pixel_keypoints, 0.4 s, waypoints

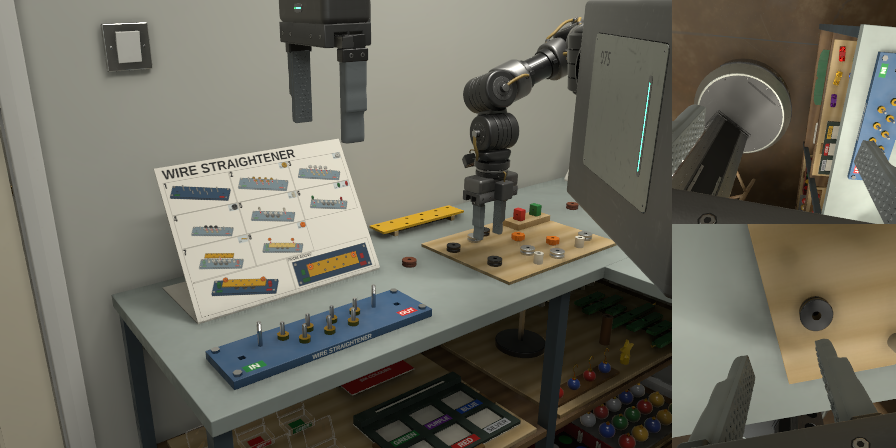R 317 14 1314, 2 94 33, 83 -20 52, 46. L -11 -105 632, 3 94 34, -43 -30 85, 110. Base. Camera 554, -3 -94 -33

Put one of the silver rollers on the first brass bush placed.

R692421557678503556698495554 L484154500 B500500500
